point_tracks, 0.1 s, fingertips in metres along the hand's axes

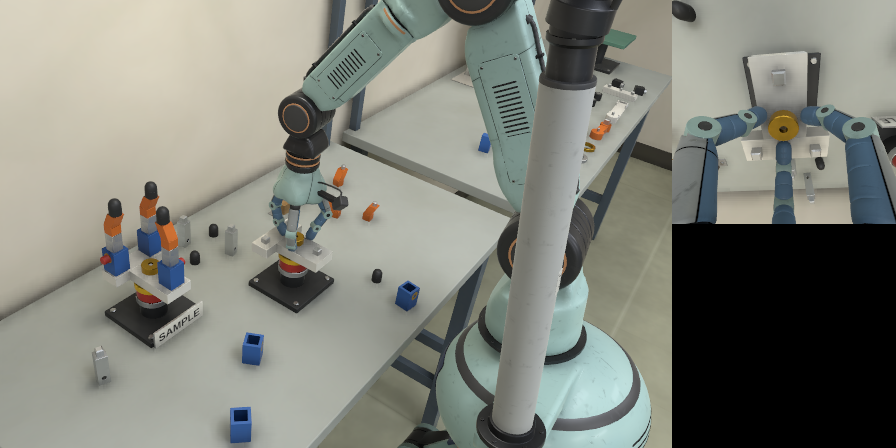R -75 21 1169, -11 82 57, -92 13 -36, 39, tips 0 -28 146, 24 14 147, -24 14 147. Base. Camera 1609, 11 -82 -57
0: (299.8, 178.8, 1.101)
1: (309.8, 232.2, 1.180)
2: (279.3, 236.4, 1.159)
3 thumb: (0.000, -0.028, 0.146)
4 index: (0.024, 0.014, 0.147)
5 middle: (-0.024, 0.014, 0.147)
base: (0.000, 0.000, 0.000)

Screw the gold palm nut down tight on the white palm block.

0: (299.7, 179.0, 1.101)
1: (305.5, 228.0, 1.189)
2: (283.7, 240.7, 1.150)
